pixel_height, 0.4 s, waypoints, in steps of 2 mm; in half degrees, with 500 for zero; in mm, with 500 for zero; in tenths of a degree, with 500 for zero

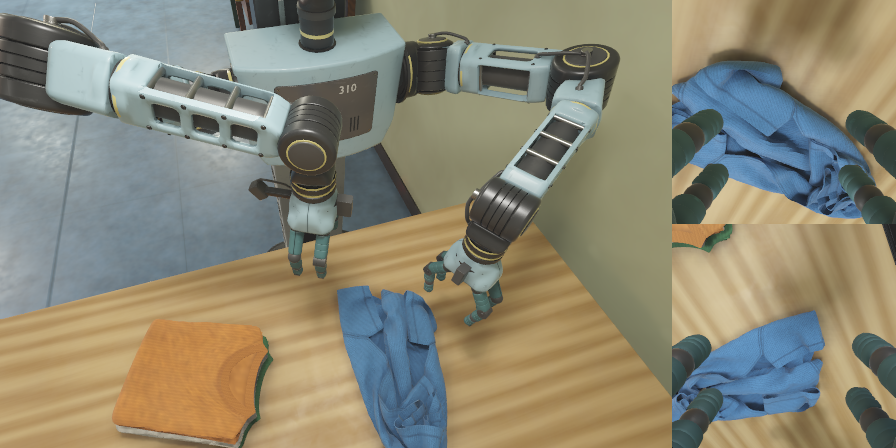R -26 500 335, 0 100 0, 19 0 98, 80, tips 19 -49 131, 19 47 131, -19 47 131, -19 -47 131. L 217 599 293, -4 100 -8, 68 -3 -73, 69, tips 19 43 131, 19 -42 131, -19 -43 131, -19 43 131. Base. Camera 1567, 1 80 60, 100 -1 0

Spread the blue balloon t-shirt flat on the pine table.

R321252508500476500497t500502500i500499499m500499499r500501499 L458271484504522497501t500500500i500500500m500499500r500500500 B500500500
